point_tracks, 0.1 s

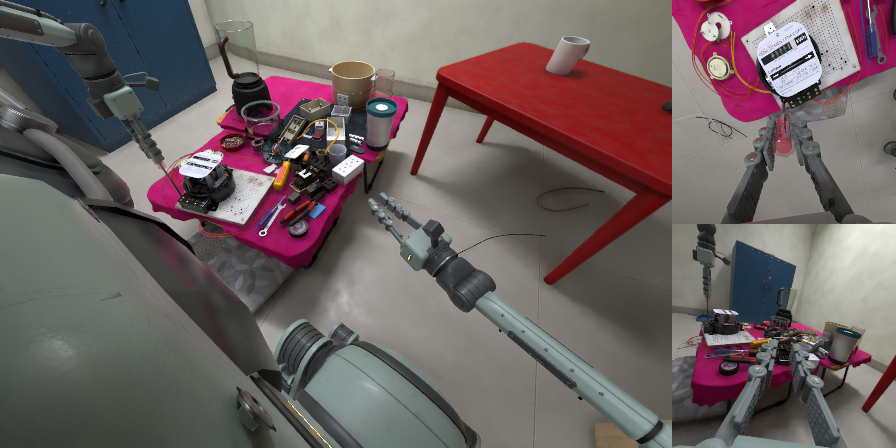R 98 -44 584, -56 -65 52, 83 -43 35, 20. L -464 -180 665, 0 62 79, 83 43 -35, 20. Camera 605, 0 -62 -78
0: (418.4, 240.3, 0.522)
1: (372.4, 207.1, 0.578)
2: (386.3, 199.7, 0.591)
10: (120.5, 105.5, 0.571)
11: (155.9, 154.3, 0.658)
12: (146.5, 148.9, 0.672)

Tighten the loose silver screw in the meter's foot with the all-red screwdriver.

0: (418.4, 240.4, 0.522)
1: (372.4, 207.1, 0.578)
2: (386.3, 199.8, 0.592)
10: (120.7, 105.8, 0.572)
11: (151.3, 154.0, 0.661)
12: (150.7, 149.7, 0.672)
